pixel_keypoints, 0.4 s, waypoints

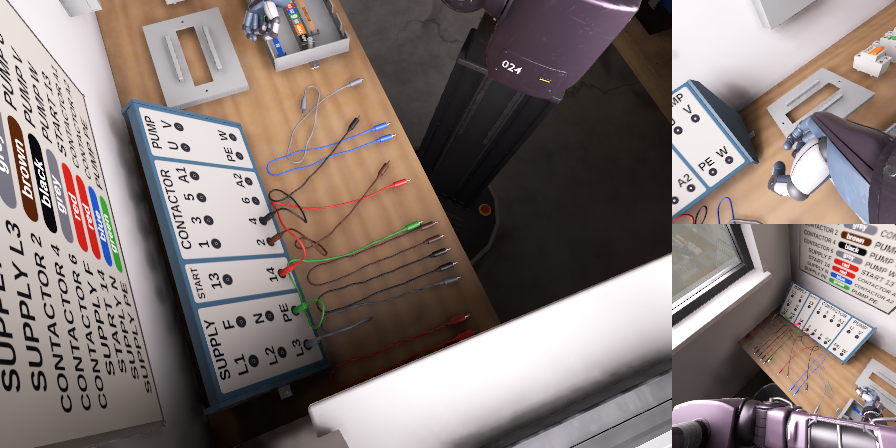R -165 -395 983, -9 97 21, -86 -19 47, 10, tips 14 24 90, 14 55 91, 5 36 62, -8 34 56, -18 33 50. Base. Camera 958, 4 -34 -94

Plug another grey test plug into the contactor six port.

R439161508450249539438249528t500500500i500500500m500500499r500500500l500500500
